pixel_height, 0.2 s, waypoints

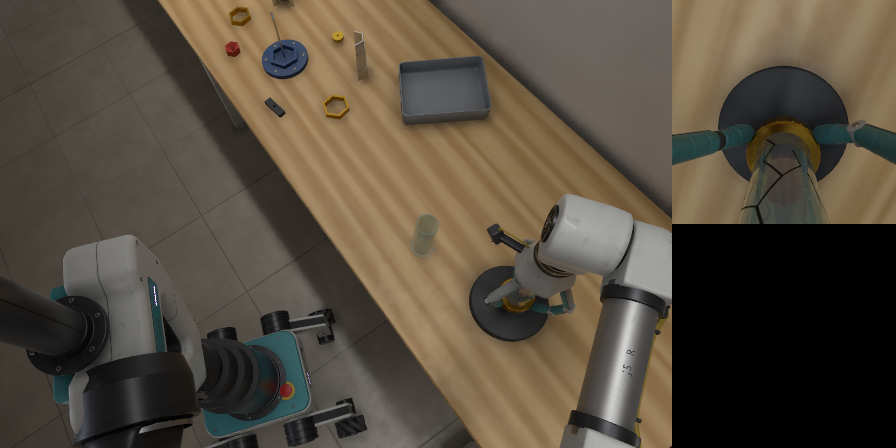R 230 809 193, 0 100 0, 92 0 38, 54, tips 0 -34 199, 28 17 199, -29 16 199. Base. Camera 881, -10 92 38, 99 11 0

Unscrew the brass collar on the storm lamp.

R516293073500452500506t500496500i503502500m497502500 B501501500
